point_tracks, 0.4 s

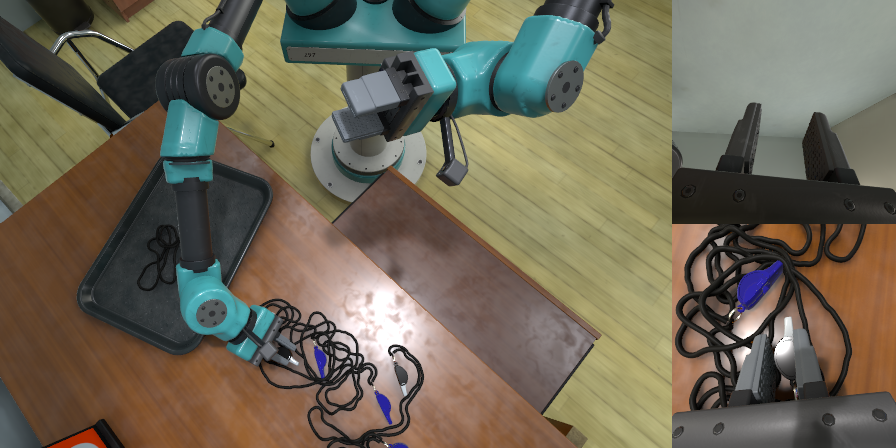R -106 255 741, 63 60 49, -45 80 -41, 19. L 18 -123 408, -90 32 -30, 20 -30 -93, 40. Camera 907, -6 -33 -94
0: (236.3, 322.2, 0.682)
1: (286.8, 341.4, 0.749)
2: (276.8, 359.8, 0.733)
10: (440.2, 88.5, 0.443)
11: (358.5, 94.5, 0.379)
12: (345.0, 126.2, 0.436)

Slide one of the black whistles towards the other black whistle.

0: (226.8, 329.8, 0.679)
1: (279.4, 346.8, 0.747)
2: (265.9, 370.5, 0.727)
